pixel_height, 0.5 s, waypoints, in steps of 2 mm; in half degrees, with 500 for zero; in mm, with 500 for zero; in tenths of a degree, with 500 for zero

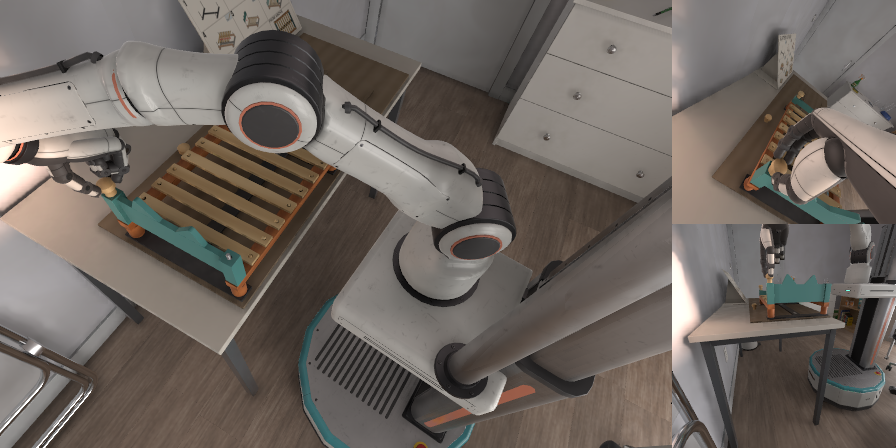R -407 626 476, -1 100 0, 46 1 89, 23, tips 19 43 176, 34 87 178, 9 89 178, -14 58 83, -31 58 75. Base. Camera 1617, 7 84 54, 100 -8 0

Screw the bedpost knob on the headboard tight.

R102180494499528499506t499497500i500503500m500503500r500500502l501500500 B500500500
